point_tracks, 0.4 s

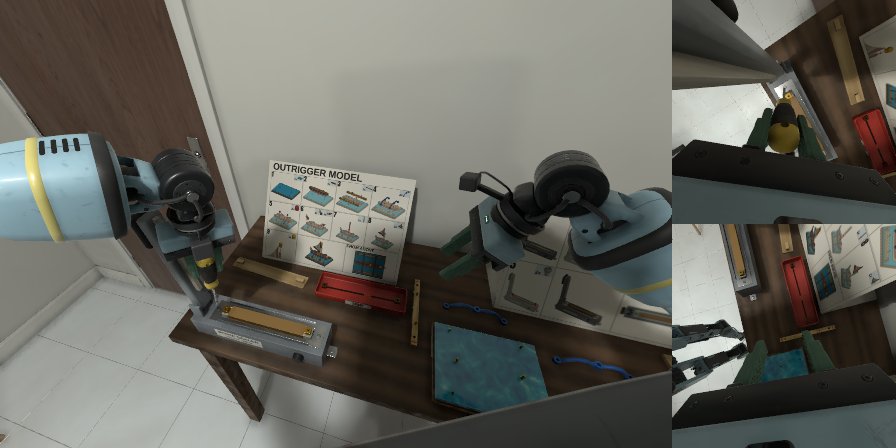R 205 67 489, -44 57 69, 30 -63 72, 50. L -253 86 530, -15 72 68, 84 -26 47, 33. Base. Head -10 41. Camera 642, 0 -75 -66
0: (505.9, 221.7, 0.406)
1: (447.7, 274.6, 0.464)
2: (447.7, 246.4, 0.514)
10: (194.2, 222.9, 0.449)
11: (220.3, 262.4, 0.543)
12: (191.7, 271.4, 0.518)
base: (0.000, 0.000, 0.000)
head: (-0.182, 0.715)

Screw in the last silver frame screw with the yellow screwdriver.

0: (505.9, 221.7, 0.406)
1: (447.7, 276.9, 0.460)
2: (447.7, 244.5, 0.517)
10: (195.8, 222.0, 0.451)
11: (210.3, 261.9, 0.540)
12: (205.2, 269.8, 0.525)
head: (-0.183, 0.714)
